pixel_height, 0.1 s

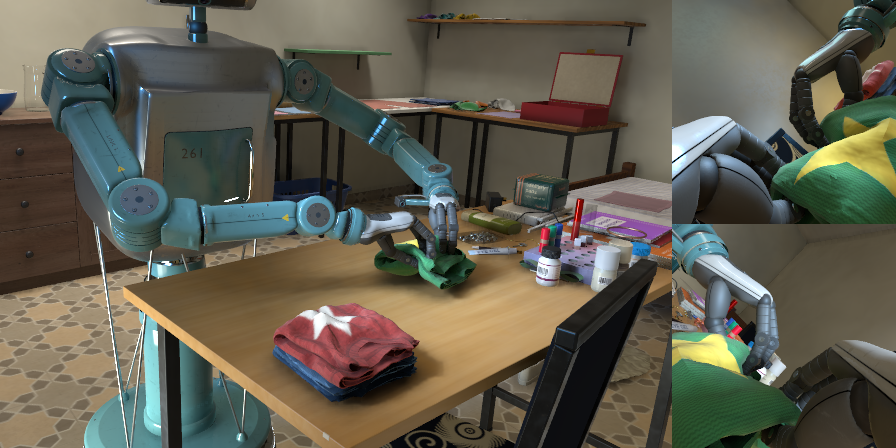R 168 381 1094, 60 79 13, 78 -61 16, 3, tips 17 41 122, 23 58 125, 4 59 125. L 228 382 1168, 1 79 -61, -2 61 79, 3, tips 16 -42 122, 21 -61 125, 5 -60 125. Base. Camera 440, 1 28 96, 100 -4 0

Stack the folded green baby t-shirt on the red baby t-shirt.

R417252078501501499497t502524488i497481492m501490496 L444241077500501500497t503477489i499518493m499509496 B500500500
